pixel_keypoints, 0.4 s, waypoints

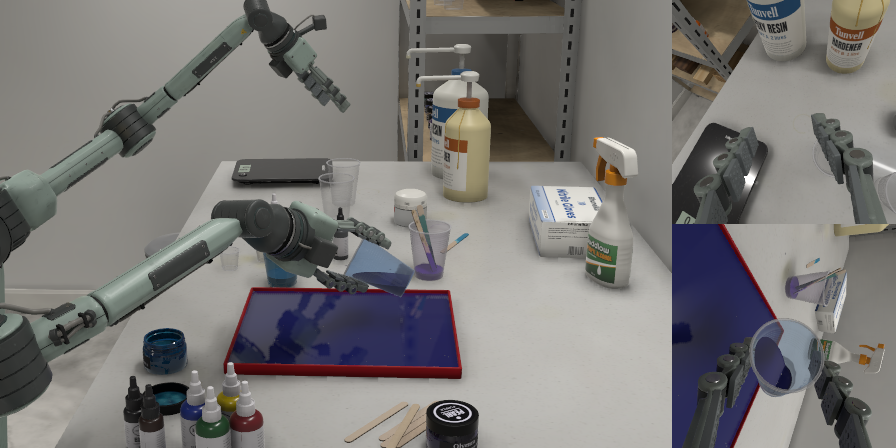R 42 53 1307, 63 24 73, 46 -88 -11, 57. L -9 -251 1879, 55 58 60, 54 29 -79, 60. Camera 573, -1 -95 -32

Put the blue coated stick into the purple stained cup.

R469531502518590499535517504 L460253500
